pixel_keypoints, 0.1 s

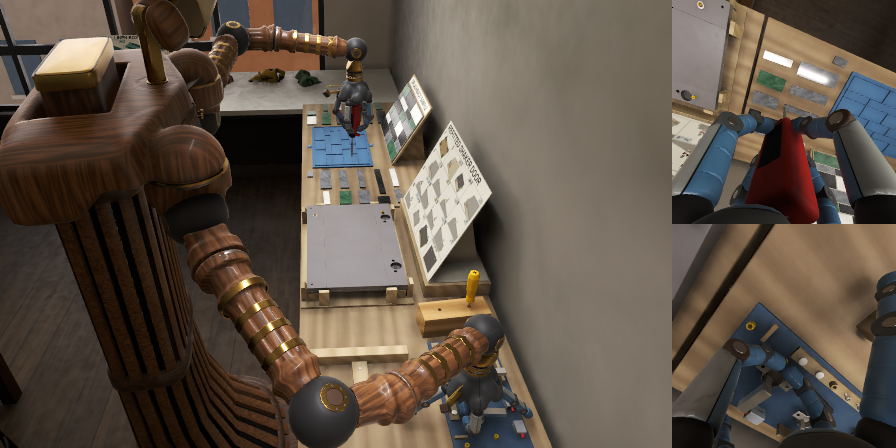R 304 457 1227, 1 82 57, -1 -57 82, 2, tips 0 -11 164, 144 0 159, 0 11 163, -144 0 159. L 65 -367 1958, -1 83 56, -93 -22 31, 35, tips 0 29 177, 30 -3 177, 2 -26 177, -26 -2 176. Base. Camera 1097, -1 -82 -57

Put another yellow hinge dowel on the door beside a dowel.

R634738500628792502626783498t500501499i496500503m500498498r504500504 L517307499511351498521354501t499474484i465500479m502533480r535500477 B500500500
